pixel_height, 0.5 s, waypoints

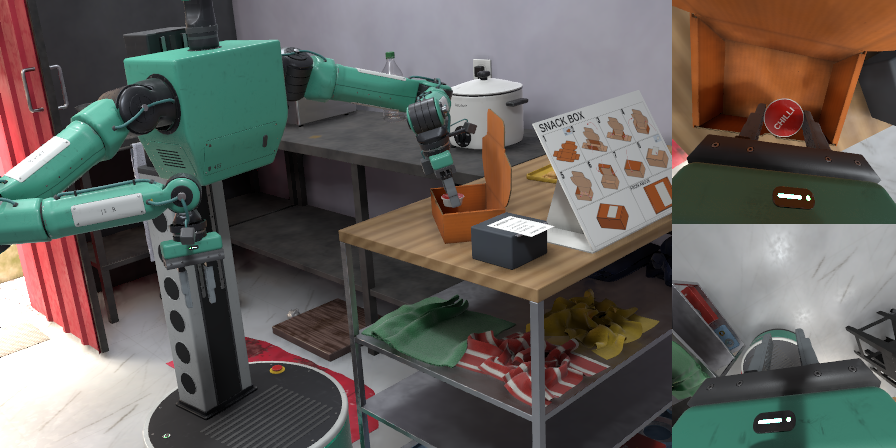R -320 587 1384, 3 99 -12, -93 -2 -36, 34. L 225 550 1768, 25 97 0, 1 -1 -100, 53. Base. Camera 629, -3 32 95, 100 10 0

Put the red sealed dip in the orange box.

R199298043500500500500 L453218027500500500498 B500500500
